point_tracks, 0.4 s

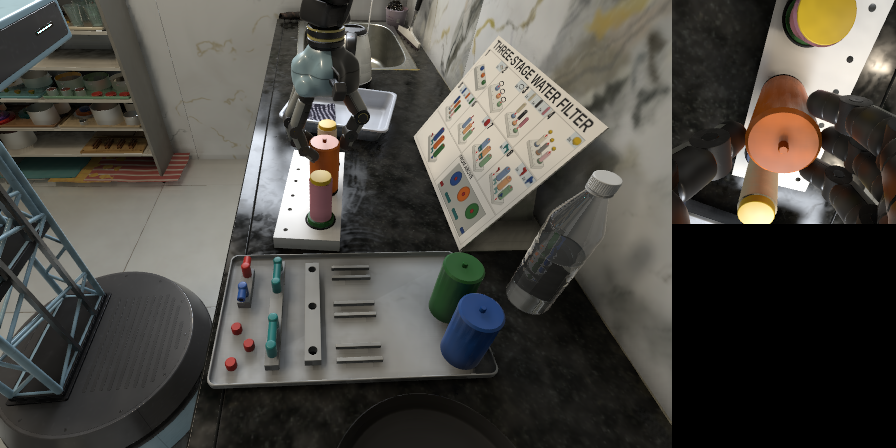R -22 -159 701, -3 72 69, -98 11 -17, 57, tips 0 -42 175, 30 26 178, 0 39 178, -30 25 179. Base. Camera 516, 3 -72 -69
0: (324.3, 78.2, 0.618)
1: (343.1, 139.0, 0.707)
2: (303.5, 142.0, 0.694)
3: (0.000, -0.042, 0.175)
4: (0.030, 0.026, 0.178)
5: (0.000, 0.039, 0.178)
6: (-0.030, 0.025, 0.179)
base: (0.000, 0.000, 0.000)

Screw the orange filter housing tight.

0: (324.4, 78.1, 0.618)
1: (338.8, 139.2, 0.706)
2: (308.1, 141.6, 0.696)
3: (0.000, -0.032, 0.174)
4: (0.030, 0.019, 0.177)
5: (0.000, 0.034, 0.177)
6: (-0.030, 0.018, 0.177)
